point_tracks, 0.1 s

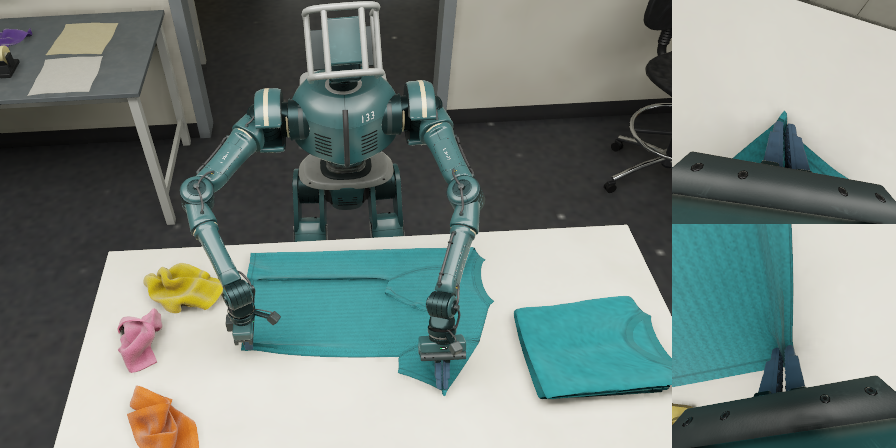R -232 318 1760, 3 70 71, 3 71 -70, 5. L 265 397 1650, 4 97 25, -100 4 0, 5. Base. Camera 2281, -4 -70 -71
0: (241.8, 315.4, 1.675)
1: (248.2, 338.4, 1.769)
2: (247.6, 346.4, 1.751)
10: (441.0, 337.8, 1.620)
11: (436.1, 382.3, 1.650)
12: (446.1, 381.9, 1.650)
base: (0.000, 0.000, 0.000)

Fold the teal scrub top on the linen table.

0: (241.6, 315.7, 1.679)
1: (248.0, 338.2, 1.774)
2: (247.4, 346.6, 1.756)
10: (441.1, 338.8, 1.623)
11: (436.0, 383.1, 1.655)
12: (446.7, 382.5, 1.655)
